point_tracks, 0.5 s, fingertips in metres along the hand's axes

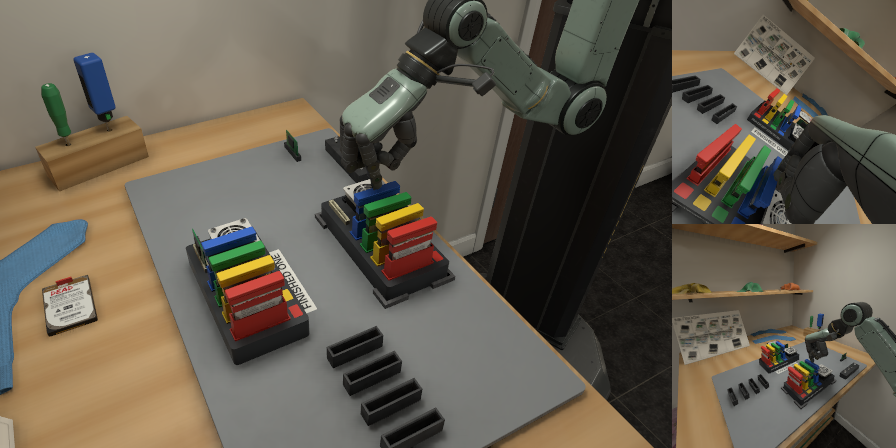R 61 -70 853, -3 77 64, -89 27 -37, 0, tips 27 52 97, 24 55 148, 8 52 90, -13 48 80. Base. Camera 649, 0 -76 -65
0: (379.8, 109.7, 0.776)
1: (379.1, 177.0, 0.857)
2: (368.1, 180.1, 0.850)
3 thumb: (0.027, 0.052, 0.097)
4 index: (0.024, 0.055, 0.148)
5 middle: (0.008, 0.052, 0.090)
6 ring: (-0.013, 0.048, 0.080)
base: (0.000, 0.000, 0.000)

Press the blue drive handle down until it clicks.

0: (390.1, 108.2, 0.747)
1: (389.6, 176.7, 0.830)
2: (378.3, 180.2, 0.823)
3 thumb: (0.027, 0.053, 0.097)
4 index: (0.023, 0.059, 0.149)
5 middle: (0.007, 0.053, 0.089)
